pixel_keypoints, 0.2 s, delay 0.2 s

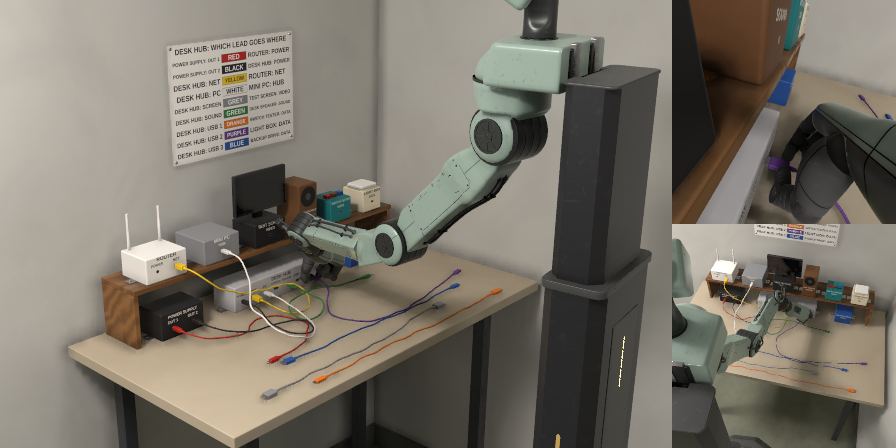R -58 154 2558, -26 78 57, 75 -22 63, 3, tips 23 40 128, 24 70 131, 8 54 76, -14 52 68. Base. Camera 1760, 0 -95 -32

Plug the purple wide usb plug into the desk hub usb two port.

R486530502473581503477579501t503521488i505479486m500500500r500500500 B500500500
